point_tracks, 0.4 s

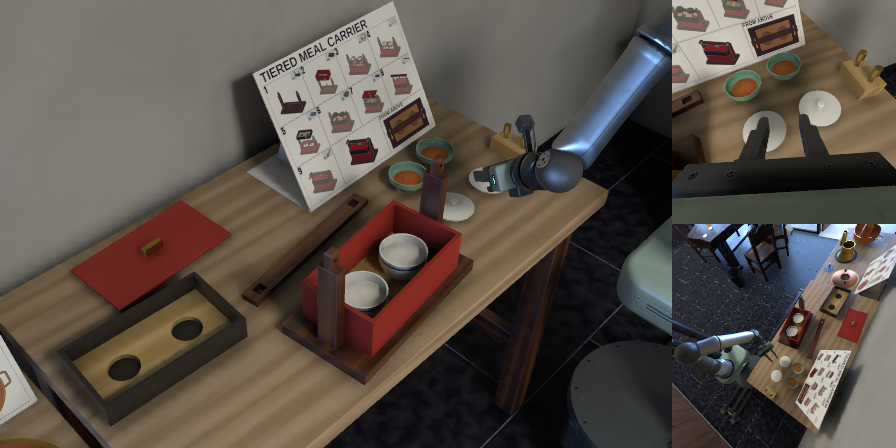R 299 -100 1542, -35 -4 94, 90 -28 32, 36. Base. Camera 1849, 1 -74 -67
0: (523.2, 170.5, 1.430)
1: (476.0, 175.7, 1.533)
2: (500.3, 168.3, 1.551)
base: (0.000, 0.000, 0.000)

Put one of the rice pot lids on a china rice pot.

0: (523.2, 162.5, 1.518)
1: (482.0, 164.4, 1.626)
2: (506.4, 159.1, 1.640)
